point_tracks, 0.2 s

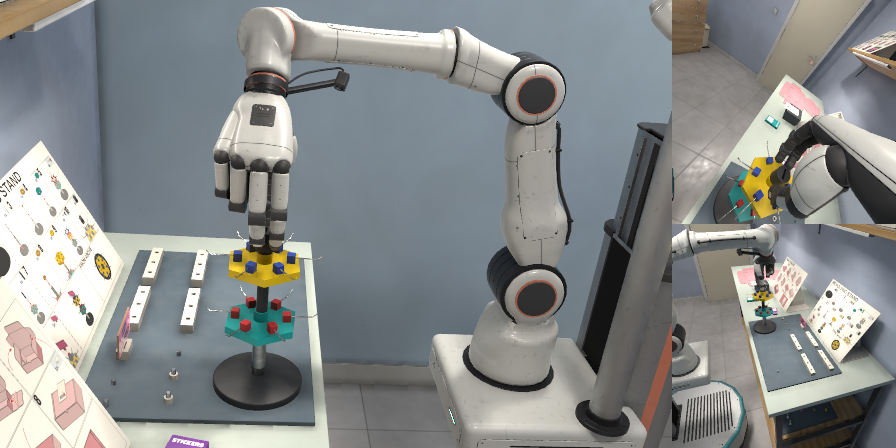R -99 6 1063, -8 92 38, -1 38 -93, 38, tips 21 37 177, 34 96 178, 9 96 178, -14 57 93, -30 55 84. Base. Camera 721, 9 -91 -40
0: (272.2, 149.1, 1.017)
1: (269.8, 219.7, 1.090)
2: (266.2, 234.8, 1.036)
3: (0.021, 0.037, 0.177)
4: (0.034, 0.096, 0.178)
5: (0.009, 0.096, 0.178)
6: (-0.014, 0.057, 0.093)
7: (-0.030, 0.055, 0.084)
base: (0.000, 0.000, 0.000)

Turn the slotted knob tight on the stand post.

0: (269.0, 149.5, 1.018)
1: (263.4, 219.9, 1.089)
2: (270.6, 235.2, 1.038)
4: (0.034, 0.097, 0.177)
5: (0.009, 0.097, 0.178)
7: (-0.030, 0.054, 0.084)
